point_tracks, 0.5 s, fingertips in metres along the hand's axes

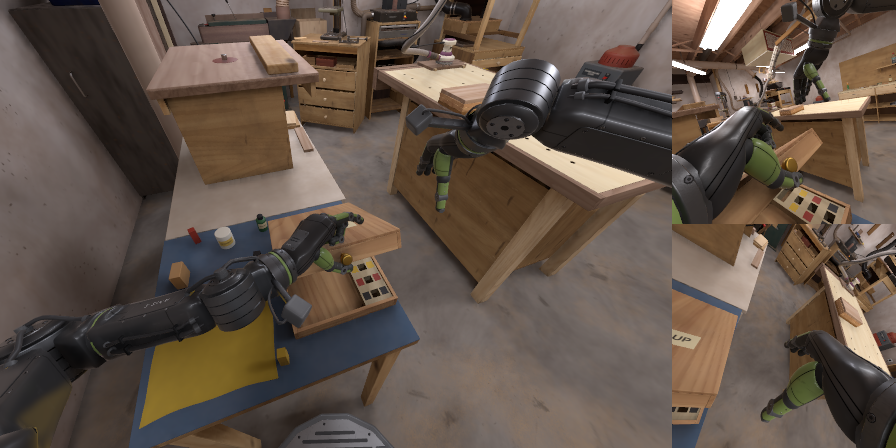R 189 -74 494, 1 71 71, -3 -71 71, 96, tips 15 -12 123, 21 106 124, 4 106 125, -13 107 122, -28 104 102. L 31 37 465, 69 19 70, -22 97 -5, 50, tips 15 -2 124, 15 -92 125, 6 -43 74, -10 -40 66, -22 -39 59. Base. Camera 575, 0 -70 -71
0: (448.9, 126.3, 0.410)
1: (439.4, 204.7, 0.453)
2: (422.0, 169.4, 0.535)
3 thumb: (0.015, -0.012, 0.123)
4 index: (0.021, 0.106, 0.124)
5 middle: (0.004, 0.106, 0.125)
6 ring: (-0.013, 0.107, 0.122)
7 little: (-0.028, 0.104, 0.102)
10: (301.5, 232.3, 0.381)
11: (347.5, 261.2, 0.463)
12: (355.7, 224.4, 0.467)
13 thumb: (0.015, -0.002, 0.124)
14 index: (0.015, -0.092, 0.125)
15 middle: (0.006, -0.043, 0.074)
16 ring: (-0.010, -0.040, 0.066)
17 little: (-0.022, -0.039, 0.059)
base: (0.000, 0.000, 0.000)

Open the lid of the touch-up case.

0: (449.0, 126.1, 0.409)
1: (439.5, 204.6, 0.453)
2: (422.1, 169.2, 0.535)
10: (271.5, 161.9, 0.380)
11: (332.6, 197.9, 0.449)
12: (331.3, 162.6, 0.465)
13 thumb: (0.015, -0.004, 0.125)
14 index: (0.016, -0.092, 0.125)
17 little: (-0.021, -0.039, 0.059)
